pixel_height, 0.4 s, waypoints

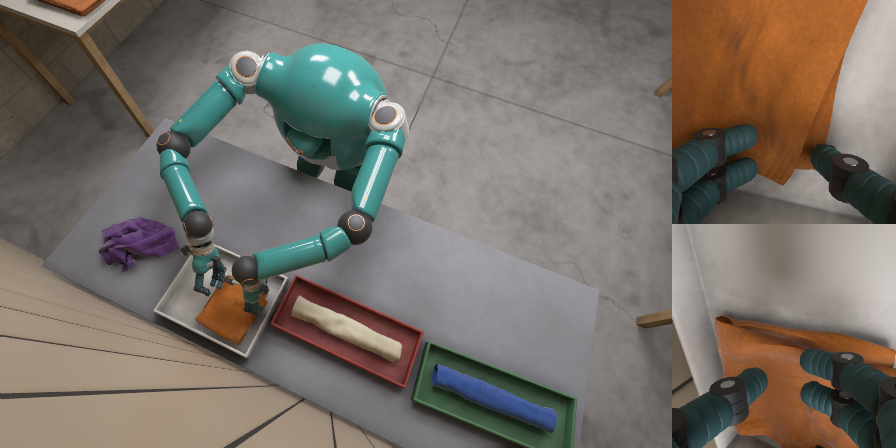R -351 1048 265, -3 87 -50, 38 47 80, 20, tips 0 -19 145, 12 18 147, -12 18 147. L -212 1090 240, -2 100 -9, 27 10 96, 32, tips 0 25 145, 12 -24 147, -12 -24 147. Base. Camera 1116, 2 91 42, 100 -2 0

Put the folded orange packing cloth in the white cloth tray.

R211286069t500500500i500500500m500500500 L259298023500500500503t500503500i500499500m500500500 B500500500
